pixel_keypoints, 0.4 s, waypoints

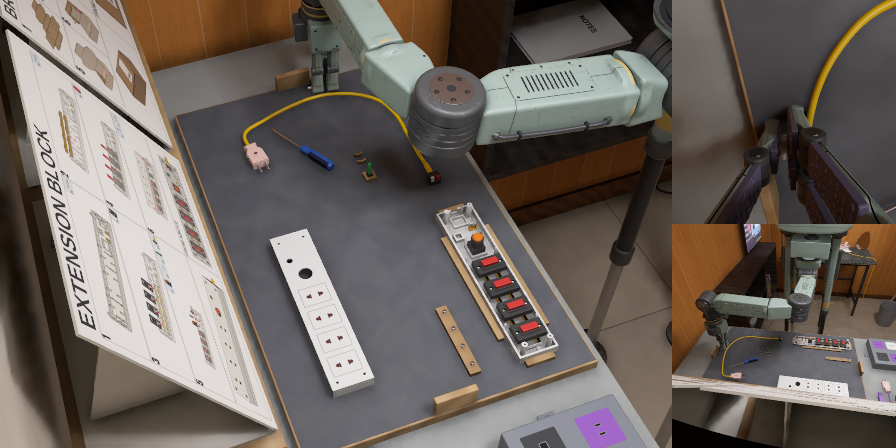R -20 -247 1639, 2 65 76, 18 75 -64, 5. Base. Camera 1124, -2 -65 -76

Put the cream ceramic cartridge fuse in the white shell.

R492195504491269506497291501 B500500500
